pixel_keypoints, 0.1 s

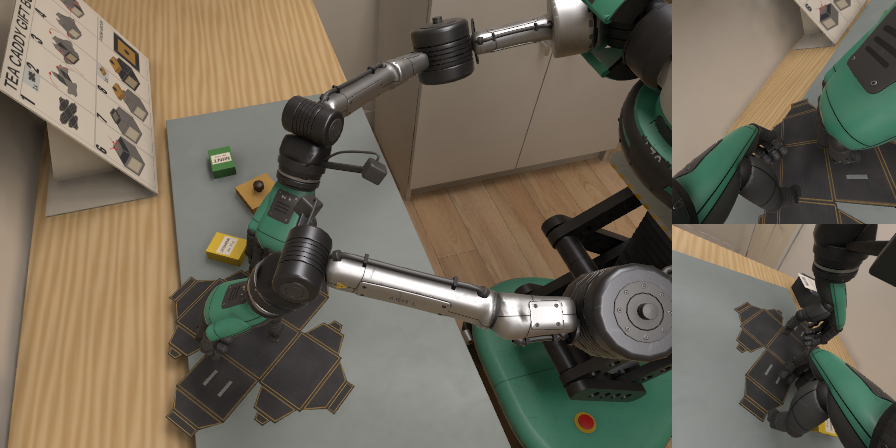R -59 61 839, 5 59 81, -50 72 -49, 46, tips 15 17 124, 21 77 125, 4 77 125, -12 78 122, -27 80 110. L -115 146 764, 9 64 76, 98 7 -18, 46, tips 15 -16 125, 21 -77 125, 4 -77 126, -12 -78 122, -28 -80 109. Base. Camera 742, -2 -63 -77

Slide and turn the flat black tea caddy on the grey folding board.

R450503523472547521447600519t499500500i500501500m500500500r500500500l499501500 L395602528439677525391669525t500500500i500500501m500500500r500500500l500500500 B500500500
